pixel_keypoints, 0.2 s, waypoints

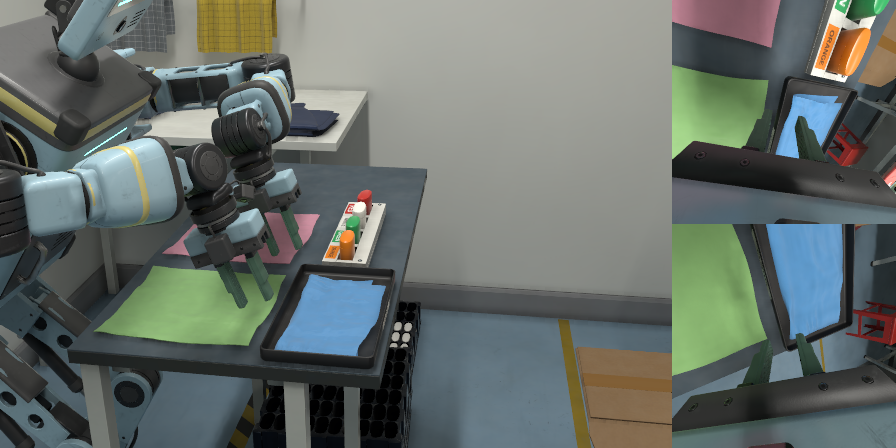R -123 106 1223, 37 88 30, 91 -28 -30, 33. L -87 36 1407, 35 89 29, 92 -27 -28, 33. Base. Camera 642, -2 -93 -38

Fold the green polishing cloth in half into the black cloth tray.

R367497507375609509410599510 L407433506442524508411533508 B500500500
